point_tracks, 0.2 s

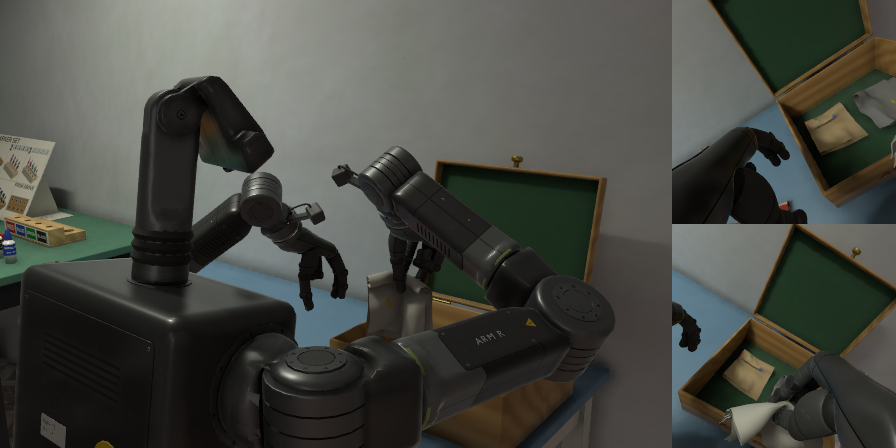R 109 94 1130, -12 93 35, 65 -19 74, 0, tips 13 39 125, 25 49 125, 2 50 125, -10 43 56, -22 42 51. L -22 130 1264, 11 98 16, -65 19 -74, 61, tips 15 -9 124, 24 -85 125, 7 -85 125, -10 -40 66, -22 -39 60. Base. Camera 615, -1 -97 -25
0: (414.9, 211.6, 1.088)
1: (399.3, 283.5, 1.123)
2: (406.5, 280.3, 1.137)
3: (0.013, 0.039, 0.125)
4: (0.025, 0.049, 0.125)
5: (0.002, 0.050, 0.125)
6: (-0.010, 0.043, 0.056)
7: (-0.022, 0.042, 0.051)
10: (314.7, 230.2, 1.245)
11: (307.3, 302.2, 1.234)
12: (337.2, 290.0, 1.294)
13: (0.015, -0.009, 0.124)
14: (0.024, -0.085, 0.125)
15: (0.007, -0.085, 0.125)
16: (-0.010, -0.040, 0.066)
17: (-0.022, -0.039, 0.060)
base: (0.000, 0.000, 0.000)

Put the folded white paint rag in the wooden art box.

0: (413.8, 210.2, 1.106)
1: (398.6, 281.4, 1.139)
2: (405.7, 278.4, 1.153)
3: (0.017, 0.062, 0.115)
4: (0.020, 0.038, 0.121)
5: (0.005, 0.039, 0.119)
7: (-0.021, 0.042, 0.051)
10: (309.9, 228.4, 1.254)
11: (301.8, 299.9, 1.244)
12: (332.1, 287.7, 1.304)
13: (0.015, -0.008, 0.124)
15: (0.006, -0.086, 0.125)
17: (-0.021, -0.039, 0.060)
